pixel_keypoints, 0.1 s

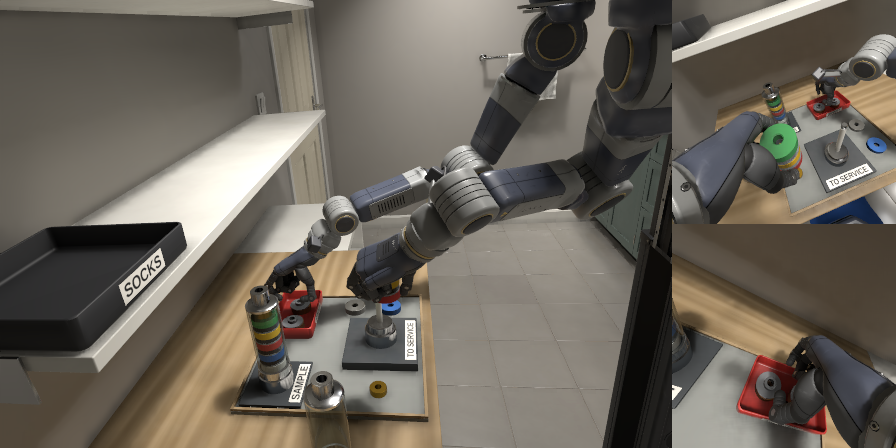R -102 181 1017, 1 97 23, -97 -5 25, 26, tips 16 18 106, 16 74 107, 6 44 74, -10 40 66, -22 39 59. L 81 109 737, 15 69 71, 98 -3 -17, 41, tips 15 -17 124, 23 -73 125, 6 -74 125, -10 -43 56, -22 -42 51. Base. Camera 632, -10 -91 -40

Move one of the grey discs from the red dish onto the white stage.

R451542499463617505446617498t501508499i501494498m500500500r500500500l501500499 L542525500561596502533596498t501476494i499510498m500514495r500500500l501501501 B500500500
